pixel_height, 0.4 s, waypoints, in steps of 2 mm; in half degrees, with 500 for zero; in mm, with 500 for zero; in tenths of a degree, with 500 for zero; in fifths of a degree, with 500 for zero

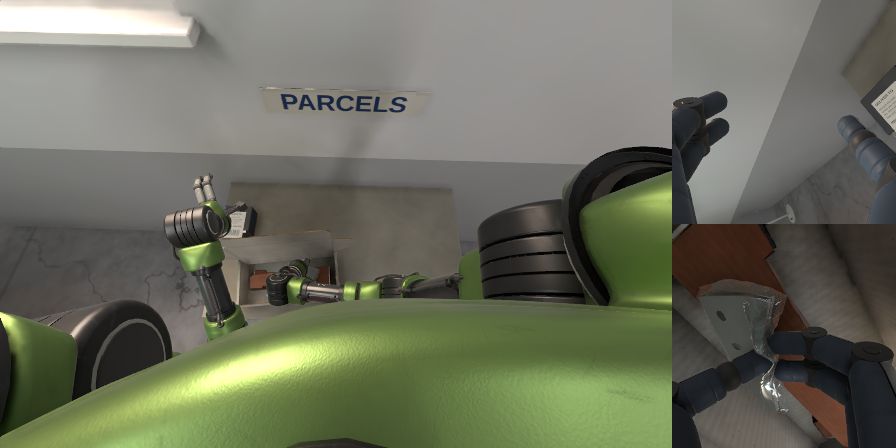R -131 952 148, 0 100 0, -42 0 -91, 0, tips 0 -18 127, 12 -1 130, -12 -1 129. L -336 613 325, -32 45 83, 20 89 -41, 87, tips 0 52 146, 12 -52 147, -12 -52 147. Base. Head -12 69. Camera 1814, 0 93 36, 100 0 0

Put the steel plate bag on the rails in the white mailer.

R301279423500500500522t500494502i500523501m500520501 L215194601500500500501t500500500i500500500m500500500
